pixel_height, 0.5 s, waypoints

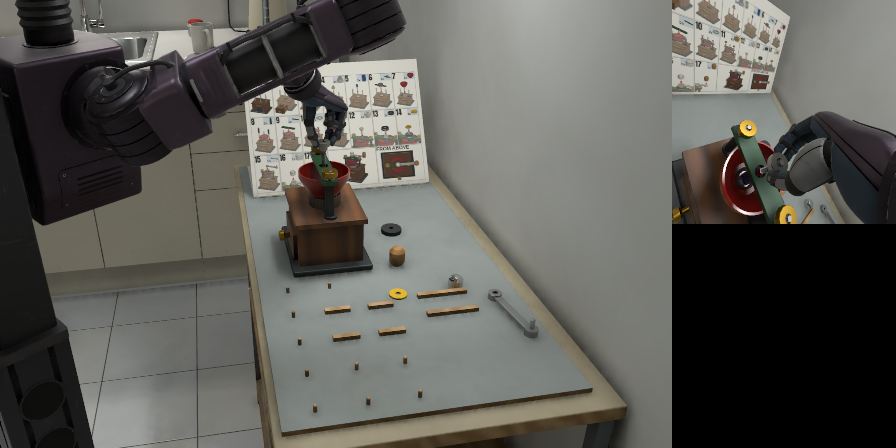R -26 417 1127, -1 100 -1, 75 1 66, 18, tips 12 24 104, 20 55 105, 5 55 105, -9 35 47, -18 35 43. Base. Camera 656, 0 46 89, 100 0 0

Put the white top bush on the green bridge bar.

R322146226500500500485t501512497i499495499m500494498r500500500l501499501 B500500500
